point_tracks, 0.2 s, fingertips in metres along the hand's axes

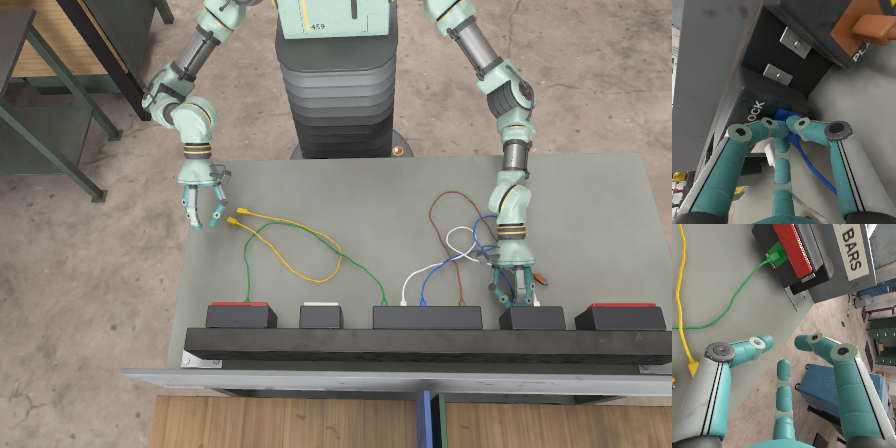R -314 -6 1126, -1 97 25, -91 9 -40, 29, tips 0 -23 147, 19 11 147, -20 11 147. L 400 183 1071, 5 100 -1, -83 5 55, 2, tips 0 12 144, 1 -1 140, -11 -9 145. Base. Camera 1988, -7 -42 -90
0: (197.9, 169.5, 1.097)
1: (211.8, 219.6, 1.136)
2: (190.3, 221.5, 1.116)
3 thumb: (0.000, -0.023, 0.147)
4 index: (0.019, 0.011, 0.147)
5 middle: (-0.020, 0.011, 0.147)
10: (511.5, 251.1, 1.072)
11: (509.2, 304.7, 1.077)
12: (519.7, 305.2, 1.064)
13 thumb: (0.000, 0.012, 0.144)
14 index: (0.001, -0.001, 0.140)
15 middle: (-0.011, -0.009, 0.145)
base: (0.000, 0.000, 0.000)

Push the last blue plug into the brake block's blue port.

0: (198.0, 170.4, 1.097)
1: (211.9, 220.4, 1.136)
2: (190.4, 222.4, 1.117)
3 thumb: (0.000, -0.022, 0.147)
4 index: (0.020, 0.012, 0.147)
5 middle: (-0.020, 0.012, 0.147)
10: (511.4, 252.1, 1.074)
11: (509.5, 305.6, 1.078)
12: (518.8, 306.1, 1.067)
13 thumb: (0.000, -0.001, 0.137)
14 index: (-0.007, 0.004, 0.134)
15 middle: (0.008, 0.004, 0.132)
